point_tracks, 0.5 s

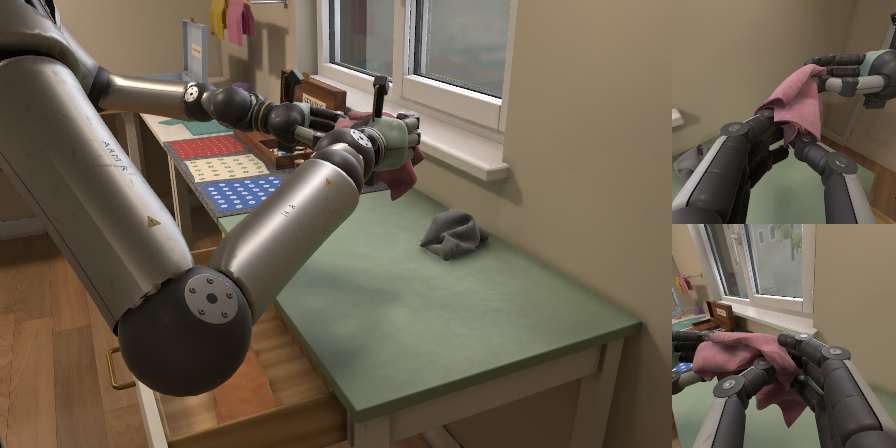R 97 -145 972, 37 -27 89, 93 14 -35, 1, tips 0 -8 146, 23 3 146, 0 11 148, -23 -1 146. L 21 -147 1064, 91 29 -31, -41 38 -83, 0, tips 0 10 146, 23 0 145, 0 -6 148, -23 0 144. Base. Camera 1327, -1 -92 -39
0: (371.9, 143.8, 0.866)
1: (389.8, 131.1, 0.976)
2: (402.3, 132.3, 0.969)
3: (0.000, -0.008, 0.146)
4: (0.023, 0.003, 0.146)
5: (0.000, 0.011, 0.148)
6: (-0.023, -0.001, 0.146)
10: (286.1, 121.9, 1.101)
11: (344.5, 140.0, 1.056)
12: (349.0, 137.0, 1.072)
13: (0.000, 0.010, 0.146)
14: (0.023, 0.000, 0.145)
15: (0.000, -0.006, 0.148)
16: (-0.023, 0.000, 0.144)
base: (0.000, 0.000, 0.000)

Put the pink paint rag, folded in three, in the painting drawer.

0: (384.4, 148.9, 0.865)
1: (389.1, 135.1, 0.979)
2: (401.6, 135.8, 0.974)
3: (0.000, 0.003, 0.141)
4: (0.023, 0.000, 0.145)
5: (0.000, 0.002, 0.145)
6: (-0.023, -0.003, 0.145)
10: (282.4, 81.2, 1.089)
11: (332.3, 114.9, 1.044)
12: (338.6, 112.5, 1.060)
13: (0.000, 0.000, 0.141)
14: (0.023, 0.001, 0.145)
15: (0.000, 0.004, 0.144)
